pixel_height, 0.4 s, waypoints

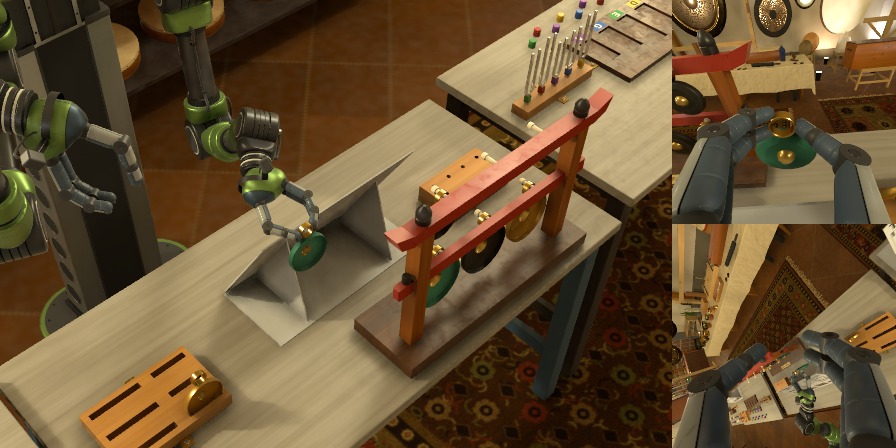R -282 877 899, 65 74 -19, -76 64 -10, 40, tips 0 -28 145, 12 28 147, -12 29 146. L -51 1264 1192, 65 23 -72, -76 17 -63, 21, tips 0 19 145, 12 -19 146, -12 -20 147. Base. Camera 1587, 1 72 69, 100 -1 0

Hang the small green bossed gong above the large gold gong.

R118187710500500500501t500500500i500500500m500500500 L377185340501500500485t500485495i500512496m500513496 B500500500
